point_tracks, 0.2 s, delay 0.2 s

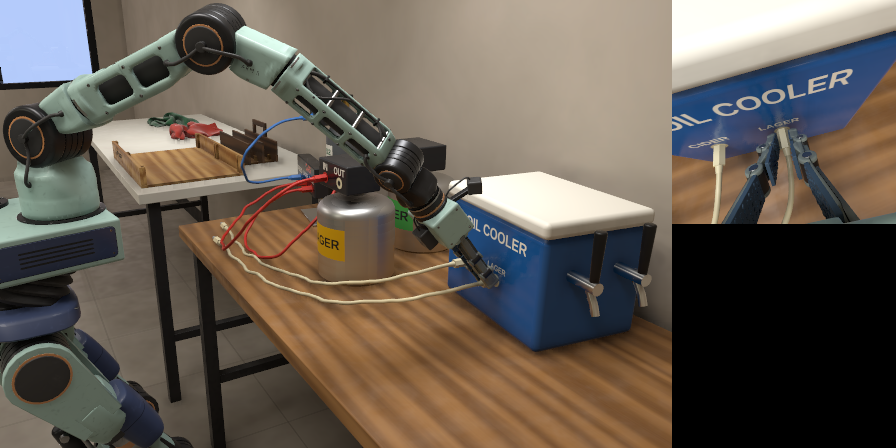R 271 92 1087, 60 66 44, 34 29 -90, 17. Base. Camera 542, -1 -95 -32
0: (448.6, 230.3, 1.034)
1: (476.9, 269.8, 1.103)
2: (488.2, 277.0, 1.070)
base: (0.000, 0.000, 0.000)

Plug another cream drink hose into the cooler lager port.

0: (455.7, 230.2, 1.038)
1: (487.0, 270.4, 1.100)
2: (493.2, 274.3, 1.082)
